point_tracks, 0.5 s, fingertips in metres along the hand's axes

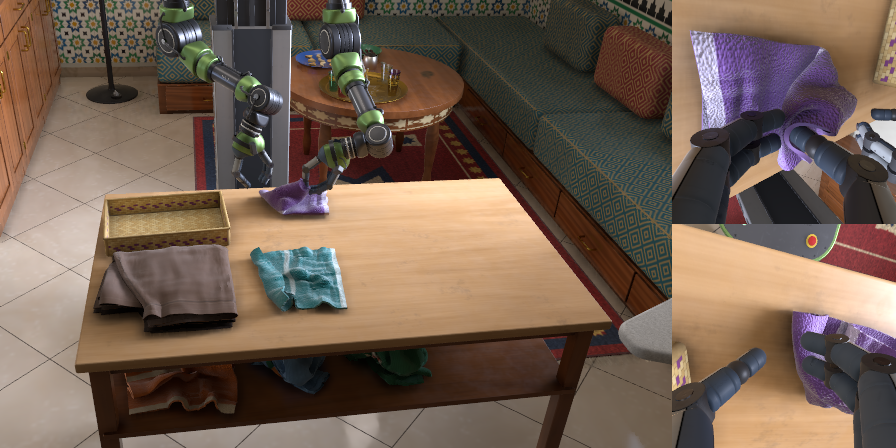R -229 -122 2049, 11 84 53, 88 -33 35, 29, tips 0 -24 145, 12 22 146, -12 22 147. L -72 -105 2045, -60 70 38, -80 -48 -36, 3, tips 0 12 145, 12 -7 146, -12 -9 146. Base. Camera 1036, 5 -85 -52
0: (246.8, 141.5, 1.985)
1: (246.2, 182.4, 2.041)
2: (262.0, 177.0, 2.058)
3 thumb: (0.000, -0.024, 0.145)
4 index: (0.012, 0.022, 0.146)
5 middle: (-0.012, 0.022, 0.147)
10: (334.9, 154.3, 1.999)
11: (306.0, 183.6, 2.041)
12: (312.7, 187.8, 2.049)
13 thumb: (0.000, 0.012, 0.145)
14 index: (0.012, -0.007, 0.146)
15 middle: (-0.012, -0.009, 0.146)
base: (0.000, 0.000, 0.000)

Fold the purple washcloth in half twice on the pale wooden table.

0: (250.9, 146.6, 1.986)
1: (248.9, 186.1, 2.047)
2: (265.6, 181.7, 2.060)
4 index: (0.012, 0.023, 0.146)
10: (334.9, 154.3, 1.999)
11: (306.5, 183.9, 2.041)
12: (312.2, 187.5, 2.049)
13 thumb: (0.000, 0.005, 0.142)
14 index: (0.012, -0.002, 0.144)
15 middle: (-0.012, -0.005, 0.145)
